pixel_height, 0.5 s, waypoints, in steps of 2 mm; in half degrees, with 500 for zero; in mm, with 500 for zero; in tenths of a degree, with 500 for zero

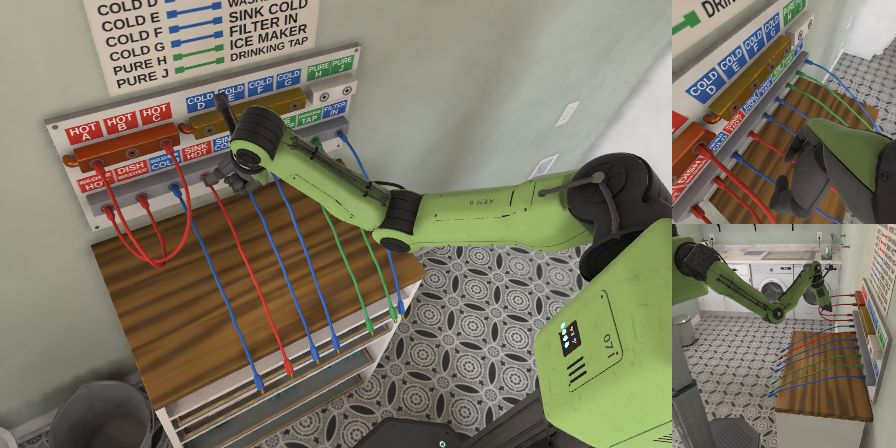R -122 739 616, -66 75 -5, 57 55 61, 12, tips 18 28 106, 18 65 108, 7 44 74, -10 40 66. Base. Camera 1904, 10 80 59, 99 -13 0

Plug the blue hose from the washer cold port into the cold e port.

R221231549512427483501t500500500i500500500m500500500r500500500 B500500500
